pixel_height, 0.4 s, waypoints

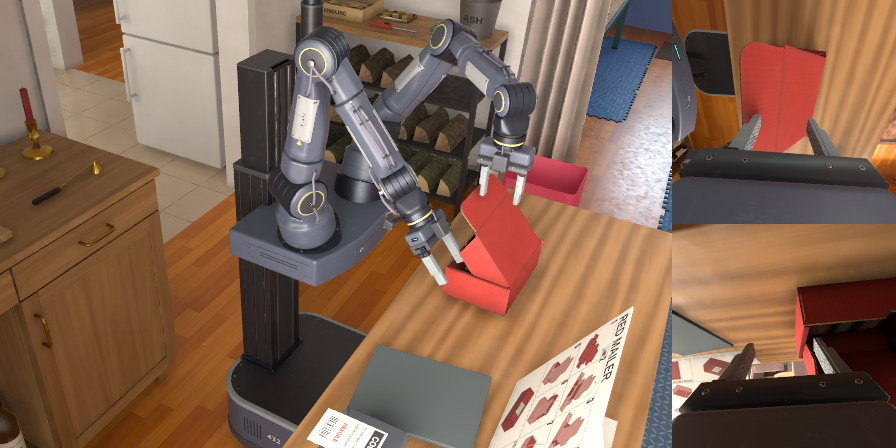R 281 890 1188, 55 77 -33, 52 -1 85, 85. L 391 761 1294, 3 100 -2, 86 -3 -51, 66. Base. Camera 990, 2 55 83, 100 -3 0

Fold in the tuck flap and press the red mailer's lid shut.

R447275095501499503525 L499193229500500500501 B500500500
